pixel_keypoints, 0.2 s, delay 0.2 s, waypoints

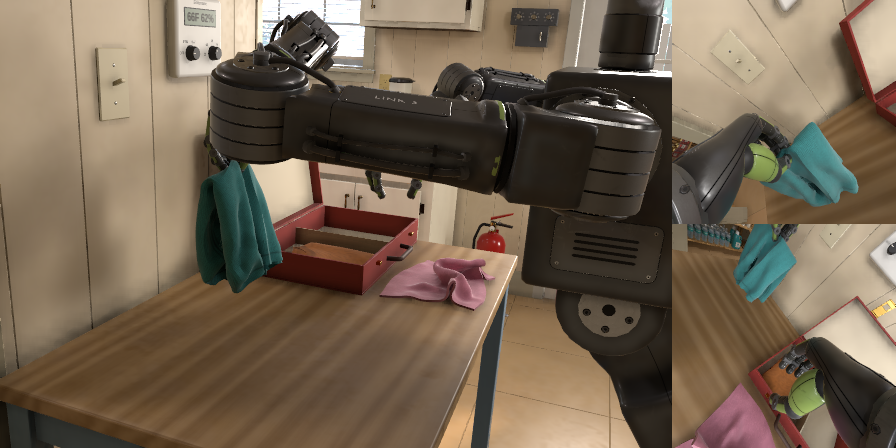R 112 -60 1183, -4 96 28, -100 -3 -5, 40, tips 15 20 124, 21 74 125, 4 74 125, -13 75 122, -27 76 109. L -150 -91 979, -12 95 30, 92 22 -32, 0, tips 15 -43 122, 21 -59 125, 4 -57 125, -13 -53 122, -27 -54 109. Base. Camera 461, 4 -96 -27

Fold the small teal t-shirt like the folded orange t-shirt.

R563353502575451502543449502t500500500i500499500m500499500r500500500l500500500 L409292503408412502397407502t502489495i499510496m500504498r500499500l500499500 B493414499
